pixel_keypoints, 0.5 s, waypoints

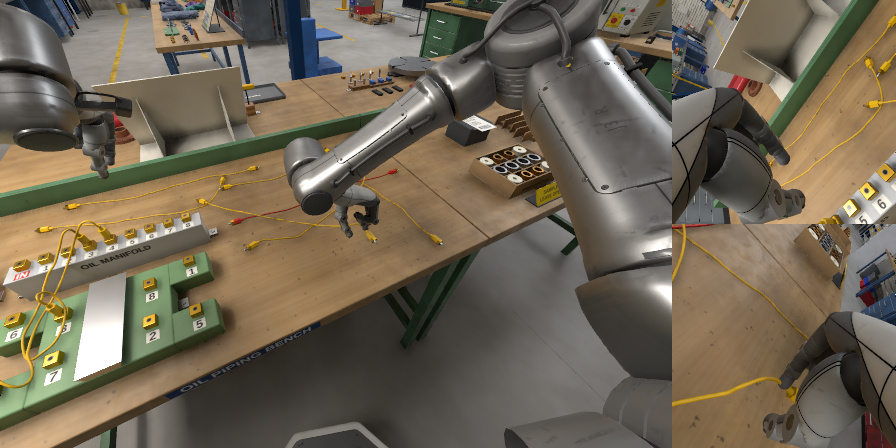R 52 11 641, 8 79 61, 88 -34 33, 16, tips 15 28 134, 16 73 135, 7 47 80, -11 43 71. L -436 -112 501, -29 74 61, 33 68 -66, 16, tips 15 -28 134, 16 -73 135, 7 -47 80, -11 -43 71. Base. Head -9 46. Camera 537, 0 -69 -72

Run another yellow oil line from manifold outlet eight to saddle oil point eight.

R546443493539511496549505492t500500500i500500500m500501499r500500500 L254314500270417503273404496t500500500i500500500m500500500r500500499 B500500500
